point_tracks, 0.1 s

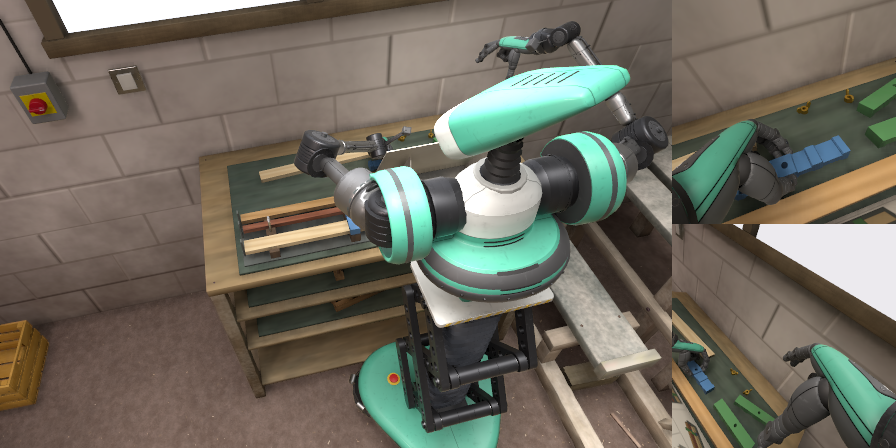R 468 -453 1404, -26 56 78, -59 -74 33, 96, tips 15 -12 123, 24 105 124, 6 106 125, -10 40 66, -21 39 60. L 194 -223 1642, 44 49 75, 26 73 -63, 23, tips 15 -28 124, 24 -66 125, 5 -66 125, -10 -40 61, -21 -40 54. Base. Camera 1141, -4 -65 -76
0: (516.0, 34.5, 1.310)
1: (507.0, 82.5, 1.385)
2: (479.7, 57.7, 1.423)
3: (0.015, -0.012, 0.123)
4: (0.024, 0.105, 0.124)
5: (0.006, 0.106, 0.125)
6: (-0.010, 0.040, 0.066)
7: (-0.021, 0.039, 0.060)
10: (378.1, 136.8, 1.552)
11: (393.1, 162.7, 1.628)
12: (388.9, 154.6, 1.656)
13: (0.015, -0.028, 0.124)
14: (0.024, -0.066, 0.125)
15: (0.005, -0.066, 0.125)
16: (-0.010, -0.040, 0.061)
17: (-0.021, -0.040, 0.054)
base: (0.000, 0.000, 0.000)

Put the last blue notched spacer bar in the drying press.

4: (0.023, 0.106, 0.124)
10: (377.9, 136.5, 1.550)
11: (392.2, 161.0, 1.632)
12: (389.4, 155.7, 1.650)
13: (0.018, -0.059, 0.112)
14: (0.022, -0.049, 0.119)
15: (0.005, -0.051, 0.119)
16: (-0.010, -0.040, 0.059)
17: (-0.021, -0.040, 0.053)
